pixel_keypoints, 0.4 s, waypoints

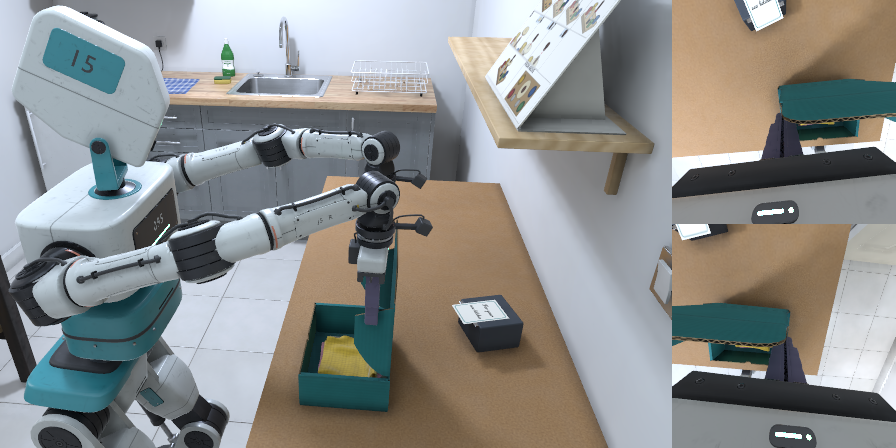R 68 176 1036, 0 88 47, -15 46 -87, 2. L 91 74 1229, 0 88 47, -5 47 -88, 2. Base. Camera 1673, 0 -88 -47

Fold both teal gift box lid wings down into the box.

R525558505529632506528644501 L531478504534554501534544506 B500500500
